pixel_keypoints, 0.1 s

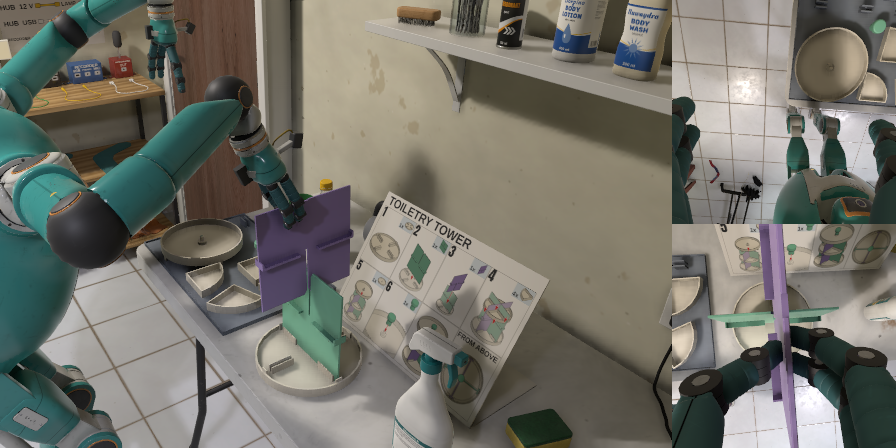R -81 -13 1039, 35 75 57, 57 31 -76, 0, tips 0 -7 144, 12 8 146, -12 7 146. L -415 -358 1484, -3 88 48, 61 39 -69, 126, tips 0 75 145, 12 -74 147, -12 -74 147. Base. Camera 1571, 2 -88 -48

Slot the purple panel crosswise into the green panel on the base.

R425438522t500529481i500476487m500476486 L327209500
